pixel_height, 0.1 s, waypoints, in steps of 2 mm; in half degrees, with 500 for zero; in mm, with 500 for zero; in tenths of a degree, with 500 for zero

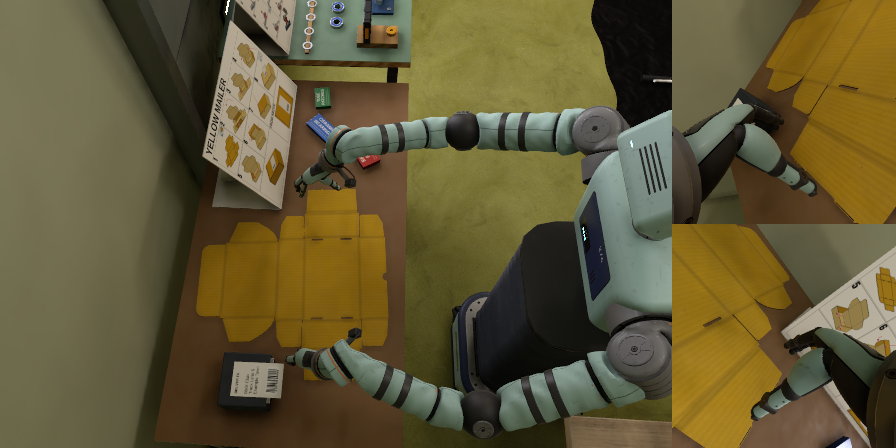R -97 1298 709, 13 99 0, -99 13 -7, 81, tips 13 -10 103, 18 89 104, 3 90 105. L -103 1304 257, 11 99 -3, 95 -11 -27, 81, tips 13 10 103, 18 -89 104, 3 -90 105. Base. Camera 2183, -4 90 43, 100 4 0

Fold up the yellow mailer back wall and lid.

R317191439501500502500t500500500i500500500m500500500 L313364440500500500500 B500501500
